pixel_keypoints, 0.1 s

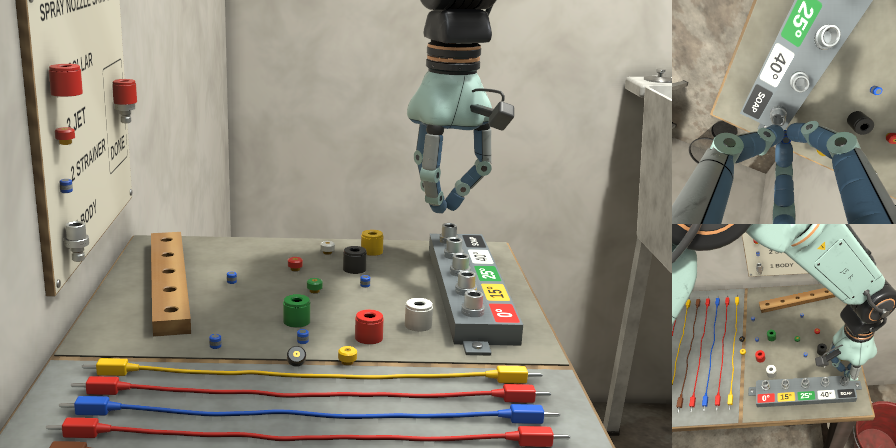R 126 -30 1002, -2 95 33, -100 -2 0, 6, tips 0 -9 146, 11 6 146, -10 6 146. Camera 373, 2 -94 -33

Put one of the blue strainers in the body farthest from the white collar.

R620306499622458499605458499t500506496i492496496m507496495
